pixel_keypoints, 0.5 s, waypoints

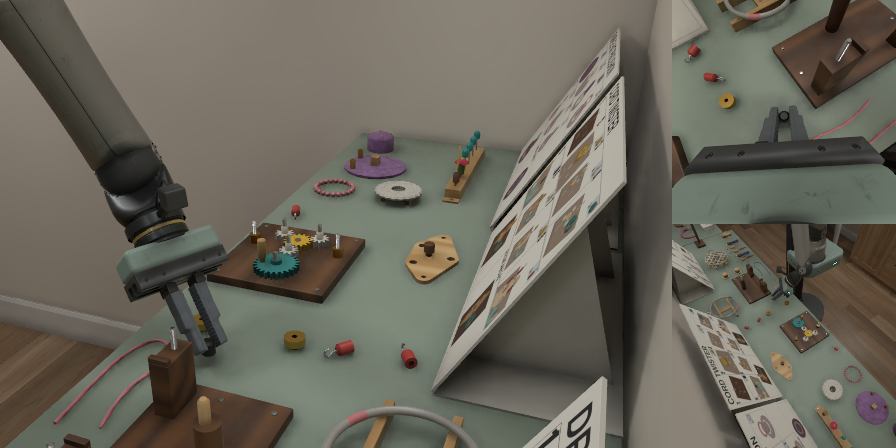R -144 129 789, 44 89 -15, -75 27 -60, 15. Camera 1260, 0 -91 -42

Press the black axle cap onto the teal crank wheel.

R360411592426512632418525632
